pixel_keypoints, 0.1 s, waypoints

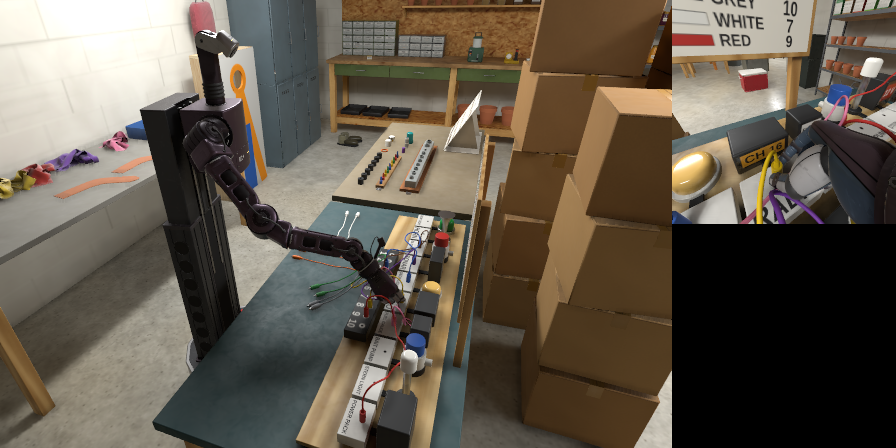R 187 210 1182, 56 55 62, 36 51 -78, 3, tips 13 28 104, 14 50 105, 6 38 56, -8 34 50, -18 34 46. Base. Camera 838, -2 -87 -50

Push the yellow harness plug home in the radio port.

R543577501560601505566613496t500490500i498511499m500499506r500500505l500499503 B500500500
